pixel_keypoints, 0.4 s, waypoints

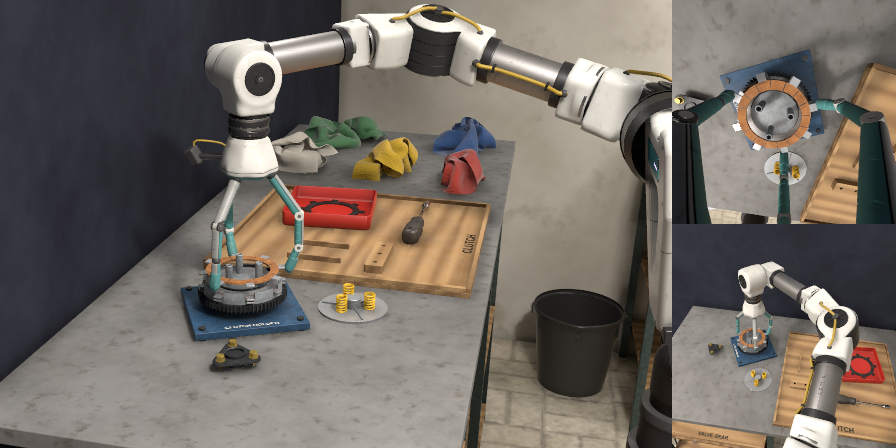R -132 61 1407, -3 94 34, 49 -28 83, 125, tips 0 -88 199, 52 30 200, -51 29 200. Base. Camera 609, 2 -94 -34

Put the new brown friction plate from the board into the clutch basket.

R413460502389592507437551498t500516503i484487499m516488499 B500500500
